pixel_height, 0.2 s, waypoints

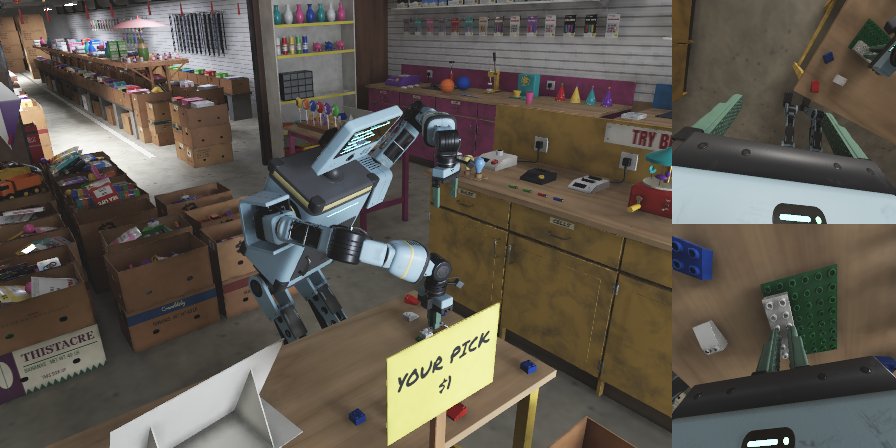R 274 942 1411, -1 100 1, 54 1 -84, 12. L 357 622 1707, 1 100 0, -64 0 -77, 110. Base. Camera 984, -2 38 92, 100 4 0

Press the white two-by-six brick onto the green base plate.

R433322048500500500501 L444198363500500501500 B500500500
